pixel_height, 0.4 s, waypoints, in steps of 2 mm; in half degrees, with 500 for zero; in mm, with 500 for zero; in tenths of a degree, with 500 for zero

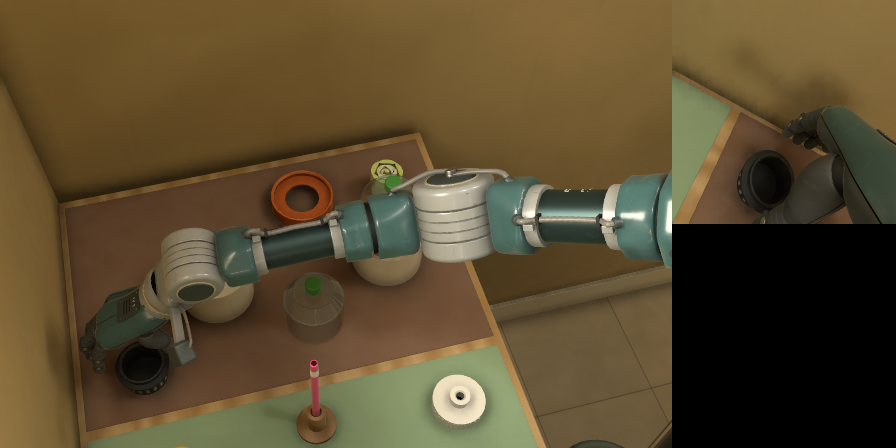R -267 1073 504, 2 100 0, -99 2 -12, 91, tips 15 -6 124, 21 100 125, 4 100 125, -12 101 122, -28 100 105. Base. Camera 2013, 0 83 56, 100 0 0

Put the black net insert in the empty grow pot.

R135358468500500501499t500501500i500501500m500500500r500500500 B500500499
